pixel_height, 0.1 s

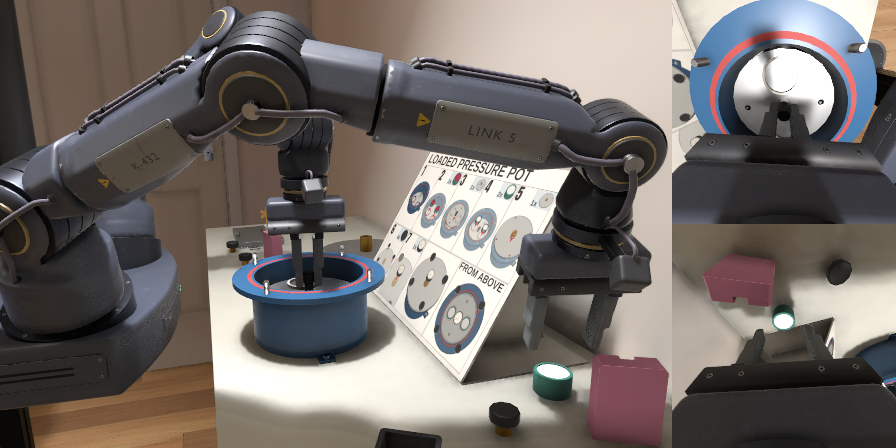R 244 247 517, 0 96 29, -100 0 -1, 57. L -48 238 719, 0 100 0, -100 0 -9, 16. Base. Camera 327, -1 21 98, 100 3 0

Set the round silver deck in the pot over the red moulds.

R561334080500500500500 L308281081500500500492 B500500500
